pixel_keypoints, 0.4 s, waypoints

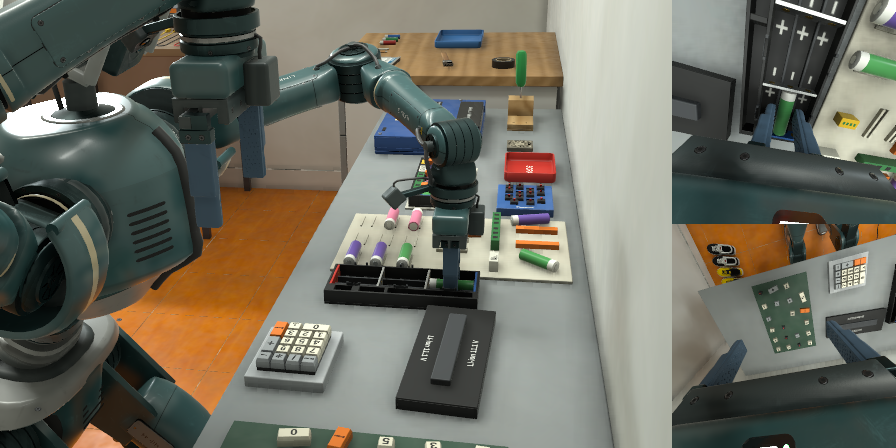R -91 -33 725, 4 92 39, 22 -39 89, 110. L 169 80 1205, 4 92 40, 20 -40 90, 25. Base. Camera 577, -4 -92 -39

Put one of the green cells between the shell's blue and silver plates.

R384240500 L615450495615555494612574497 B500500500
